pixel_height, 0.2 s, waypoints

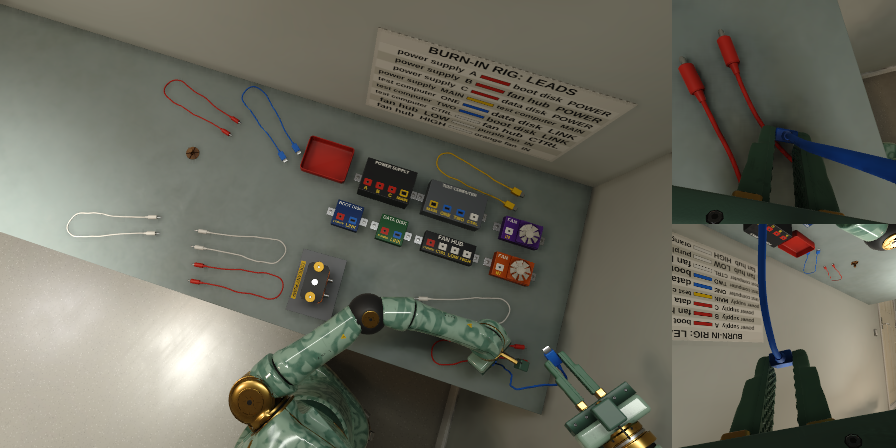R 376 757 -92, -46 45 76, -80 15 -57, 16. L 431 1238 -142, 34 88 -33, -71 1 -71, 16. Base. Camera 1272, 1 98 19, 100 -1 0

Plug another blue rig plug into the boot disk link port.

R557363512500499499484 L491359039500500500484 B500500500
